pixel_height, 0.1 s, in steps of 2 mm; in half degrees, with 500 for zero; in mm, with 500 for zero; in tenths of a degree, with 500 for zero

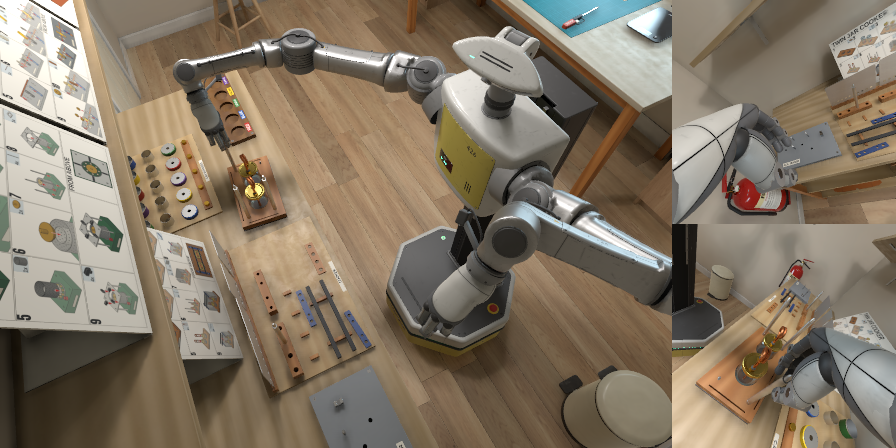R -457 1029 957, 0 100 0, 42 0 -91, 18, tips 16 33 135, 26 68 136, 7 68 135, -11 43 71. L 131 806 274, 0 100 0, 76 0 65, 35, tips 14 -25 134, 26 -77 136, 7 -77 135, -11 -43 71. Base. Camera 2061, -7 85 52, 100 8 0

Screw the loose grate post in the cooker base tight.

R222141516500501500498t500502500i500498500m500498500r500500499 L438315627500500500499t499500500i500501500r500500500 B500500500
